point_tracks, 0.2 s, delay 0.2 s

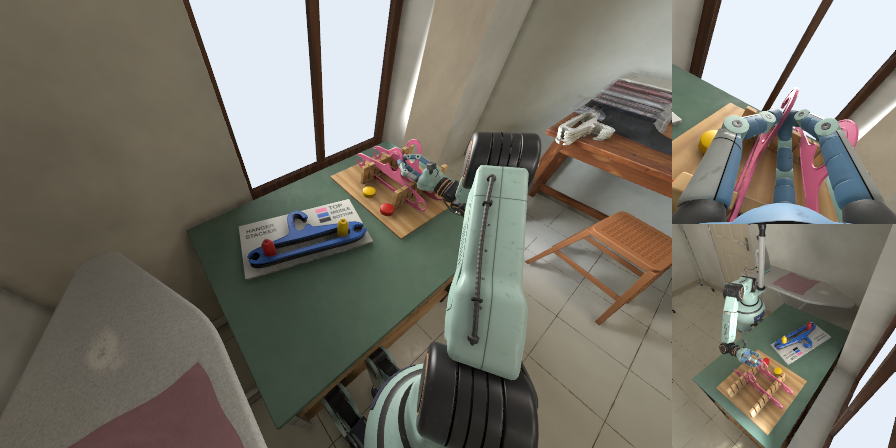R 236 -220 858, -68 -61 41, 73 -52 44, 1, tips 0 -10 147, 5 5 146, -6 5 146. Base. Camera 668, 0 -66 -75
0: (431.0, 178.7, 0.809)
1: (400.4, 161.6, 0.854)
2: (404.1, 159.2, 0.863)
3: (0.000, -0.010, 0.147)
4: (0.005, 0.005, 0.146)
5: (-0.006, 0.005, 0.146)
base: (0.000, 0.000, 0.000)

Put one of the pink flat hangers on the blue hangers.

0: (433.3, 172.3, 0.789)
1: (402.0, 155.1, 0.834)
2: (405.7, 152.7, 0.843)
3: (0.000, 0.004, 0.140)
4: (-0.009, -0.005, 0.136)
5: (0.009, -0.005, 0.136)
